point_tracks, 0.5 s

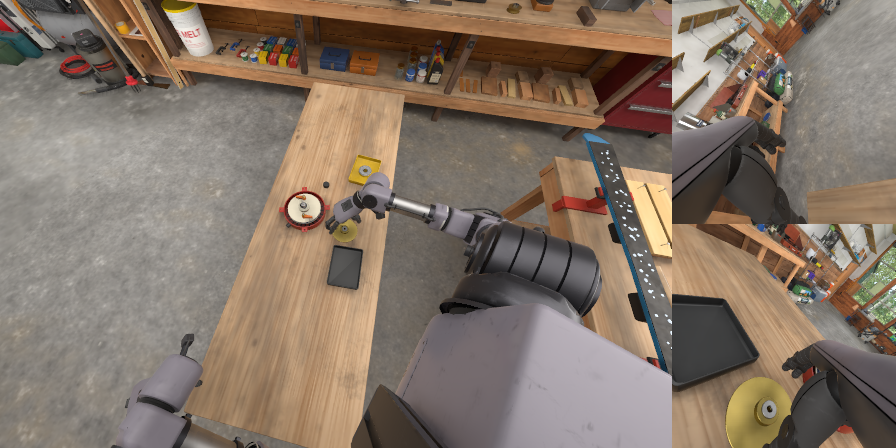R 33 6 861, 0 41 91, -95 28 -12, 96, tips 15 -12 123, 26 105 124, 5 106 125, -11 40 66, -27 38 59. L -406 409 552, -4 61 79, 97 -16 17, 96, tips 15 12 123, 26 -105 124, 5 -106 125, -16 -106 122, -40 -102 103. Base. Camera 831, 0 -41 -91
0: (344.8, 209.8, 0.752)
1: (357.8, 220.3, 0.868)
2: (329.2, 228.7, 0.854)
3: (0.015, -0.012, 0.123)
4: (0.026, 0.105, 0.124)
5: (0.005, 0.106, 0.125)
6: (-0.011, 0.040, 0.066)
7: (-0.027, 0.038, 0.059)
10: (138.4, 387.5, 0.457)
11: (195.8, 382.4, 0.562)
12: (144.2, 395.7, 0.542)
13: (0.015, 0.012, 0.123)
14: (0.026, -0.105, 0.124)
15: (0.005, -0.106, 0.125)
16: (-0.016, -0.106, 0.122)
17: (-0.040, -0.102, 0.103)
base: (0.000, 0.000, 0.000)

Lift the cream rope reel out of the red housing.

0: (328.8, 192.5, 0.705)
1: (340.5, 207.2, 0.820)
2: (318.8, 213.4, 0.809)
3: (0.015, 0.010, 0.125)
4: (0.024, 0.083, 0.125)
5: (0.005, 0.087, 0.125)
6: (-0.012, 0.040, 0.066)
10: (138.3, 387.4, 0.457)
11: (195.7, 382.4, 0.562)
12: (144.1, 395.6, 0.543)
